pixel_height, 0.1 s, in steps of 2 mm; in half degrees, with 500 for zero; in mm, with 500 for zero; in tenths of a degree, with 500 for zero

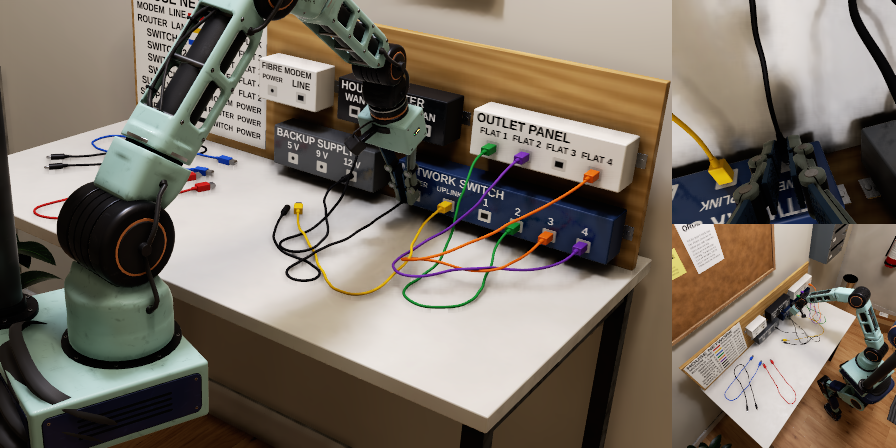R 151 629 1564, 24 91 35, -81 -1 59, 10. Base. Camera 1492, 2 41 91, 100 -4 0

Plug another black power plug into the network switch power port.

R408188432501500499490 B500500500
